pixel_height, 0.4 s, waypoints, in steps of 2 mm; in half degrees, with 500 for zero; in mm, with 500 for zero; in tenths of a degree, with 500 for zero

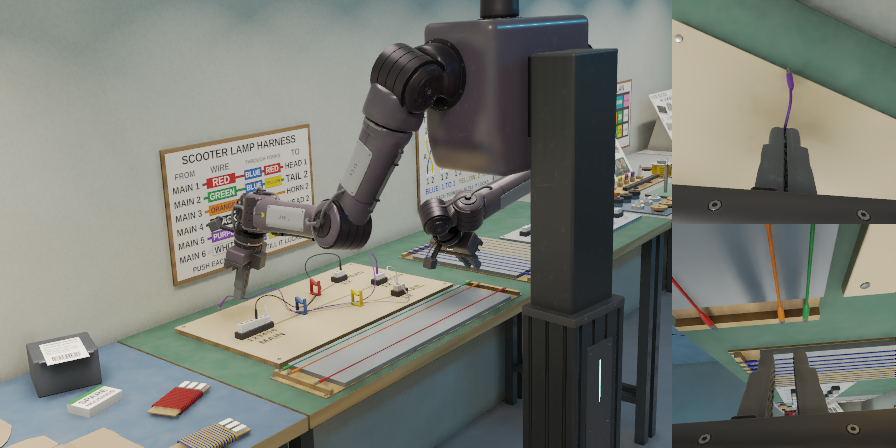R 300 589 1920, 48 71 52, -74 0 67, 15. L -255 598 1811, -24 96 10, 40 0 92, 1. Base. Camera 1442, -1 24 97, 100 5 0

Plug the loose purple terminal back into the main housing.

R471262427 L246303414500517499499 B501500500
